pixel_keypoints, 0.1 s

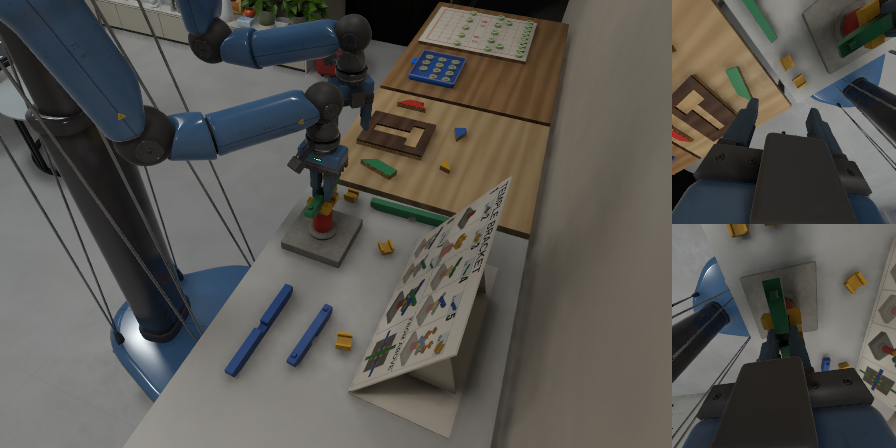R -29 -71 1032, -2 70 72, 91 31 -27, 17. L 31 -230 1111, -2 70 72, -93 26 -27, 70. Base. Camera 842, 2 -70 -72

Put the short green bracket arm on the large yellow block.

R486386501480449500492454503 L514285500 B500500500
